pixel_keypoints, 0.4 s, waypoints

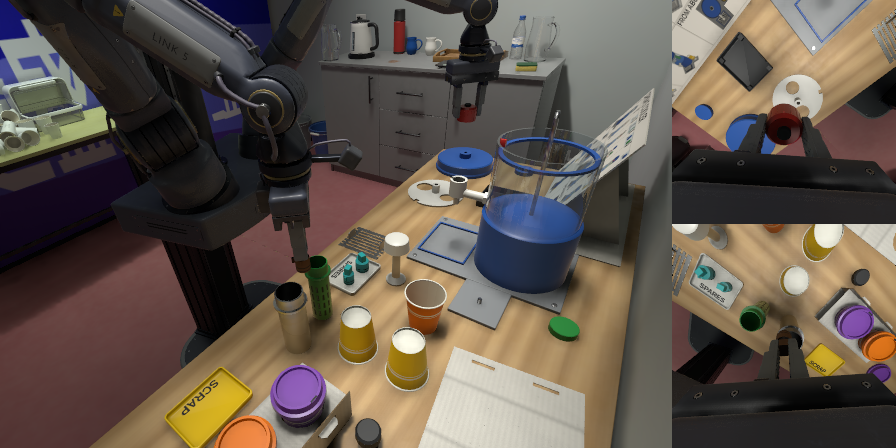R -54 37 559, 8 83 55, 8 55 -83, 11. L 326 -280 911, 8 83 55, -99 12 -3, 43. Base. Camera 543, -7 -83 -55

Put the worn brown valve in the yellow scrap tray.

R352509366378610376379625389 L635253500619333500639329500 B500500500
